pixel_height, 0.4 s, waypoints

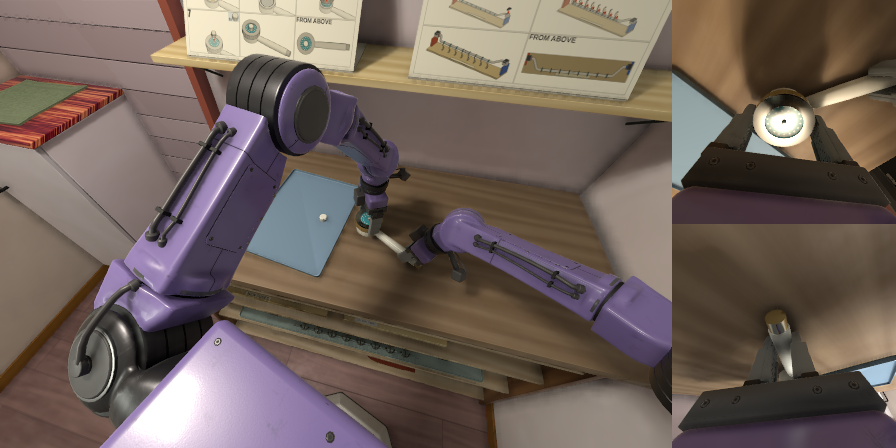R 191 606 386, -29 91 31, -72 0 -69, 22. L 94 578 487, 0 100 0, 23 0 -97, 76. Base. Head 33 51. Camera 623, 0 78 63, 100 0 0

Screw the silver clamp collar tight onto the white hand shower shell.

R406253016500500500487 L368218045500595500490 B500500500 E500500
